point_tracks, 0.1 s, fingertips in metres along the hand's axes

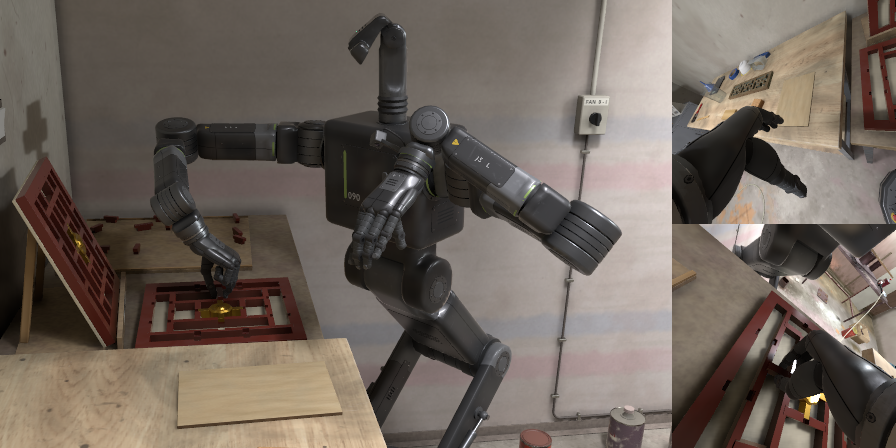R -249 147 1576, -10 95 28, 99 6 15, 0, tips 15 36 124, 16 58 125, 7 45 63, -10 43 56, -22 42 51. L 73 45 1251, -2 95 30, 70 -20 69, 96, tips 15 12 123, 21 -106 124, 4 -106 125, -13 -107 122, -28 -104 102. Base. Camera 1497, 2 -95 -30
0: (222.2, 238.5, 1.542)
1: (214.0, 291.4, 1.575)
2: (223.6, 291.8, 1.578)
3 thumb: (0.015, 0.036, 0.124)
4 index: (0.016, 0.058, 0.125)
5 middle: (0.007, 0.045, 0.063)
6 ring: (-0.010, 0.043, 0.056)
7 little: (-0.022, 0.042, 0.051)
10: (380.7, 181.1, 1.215)
11: (399.8, 242.2, 1.291)
12: (354.9, 257.7, 1.211)
13 thumb: (0.015, 0.012, 0.123)
14 index: (0.021, -0.106, 0.124)
15 middle: (0.004, -0.106, 0.125)
16 ring: (-0.013, -0.107, 0.122)
17 little: (-0.028, -0.104, 0.102)
base: (0.000, 0.000, 0.000)

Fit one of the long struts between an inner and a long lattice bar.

0: (214.7, 239.5, 1.540)
1: (212.4, 292.6, 1.576)
2: (221.9, 292.3, 1.578)
3 thumb: (0.019, 0.047, 0.121)
4 index: (0.018, 0.047, 0.121)
6 ring: (-0.010, 0.044, 0.055)
10: (380.5, 181.2, 1.215)
11: (399.7, 242.2, 1.291)
12: (354.7, 257.8, 1.211)
